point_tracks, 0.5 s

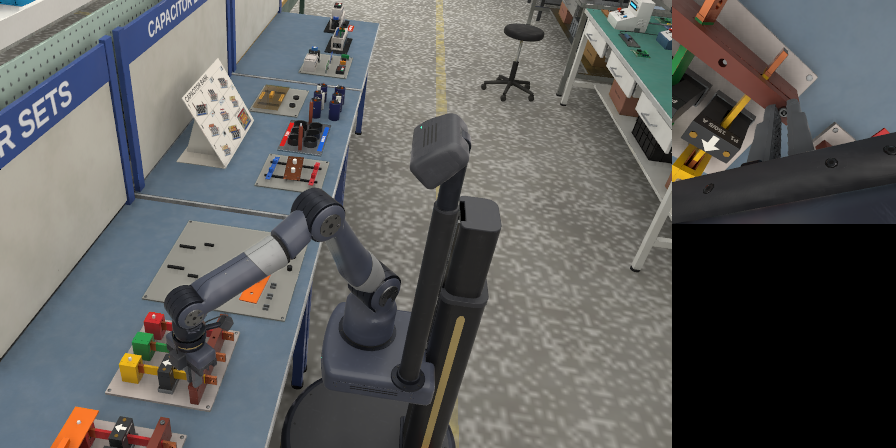R -316 346 1305, -7 80 59, 77 42 -48, 10. Base. Camera 1945, 8 -81 -58
0: (189.1, 341.1, 1.234)
1: (189.1, 374.2, 1.312)
2: (197.7, 381.4, 1.297)
base: (0.000, 0.000, 0.000)

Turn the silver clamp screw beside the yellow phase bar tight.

0: (188.9, 341.5, 1.232)
1: (186.7, 372.6, 1.314)
2: (200.1, 383.5, 1.293)
